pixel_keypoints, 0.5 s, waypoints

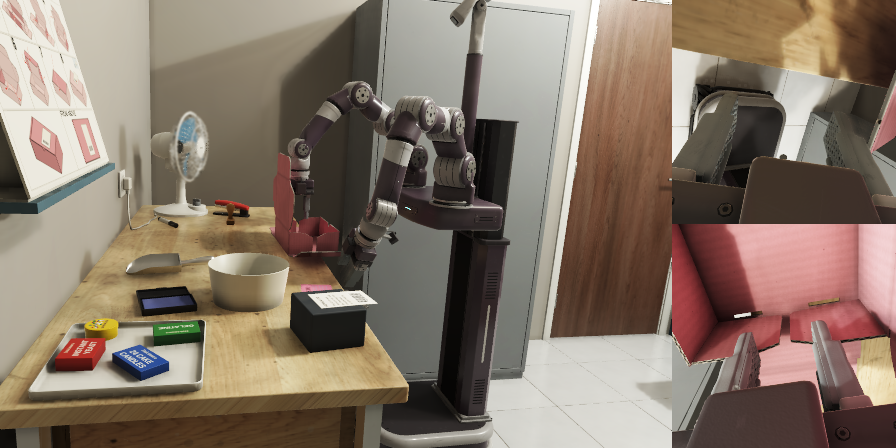R -128 -31 1791, -3 98 21, -96 3 -28, 43. L 29 131 1445, -38 71 59, -22 -69 69, 70. Base. Camera 1281, 6 -98 -20

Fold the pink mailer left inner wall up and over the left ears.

R462437501472488502452489500 L517472520500509518508541510 B500500500
